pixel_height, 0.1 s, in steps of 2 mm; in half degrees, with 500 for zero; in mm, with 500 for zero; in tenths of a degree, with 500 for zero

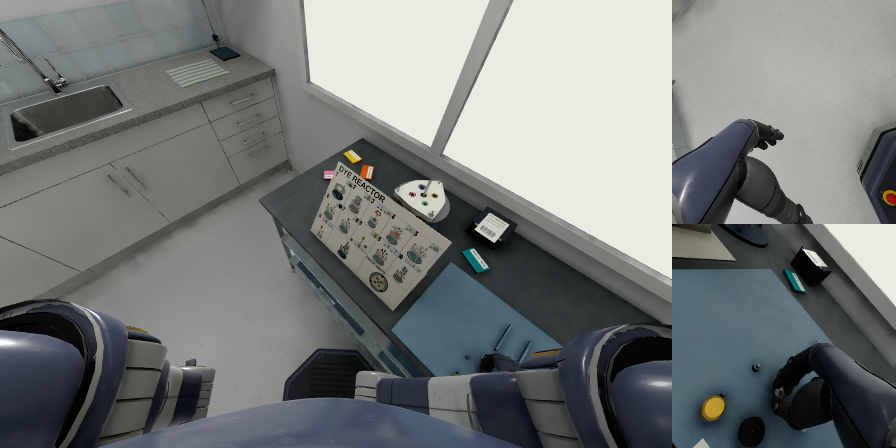R 410 747 24, 0 100 0, 46 0 89, 8, tips 16 36 124, 24 59 125, 6 59 124, -10 40 63, -21 39 57. L -467 977 -56, 43 81 -40, 71 -57 -41, 96, tips 15 12 123, 21 -106 124, 4 -106 125, -13 -107 122, -28 -104 102. Base. Camera 1571, 0 82 57, 100 0 0

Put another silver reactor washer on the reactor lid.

R488371418500500500492t502516494i498493497m500493497r500500498l500500498 L196403297 B500500500
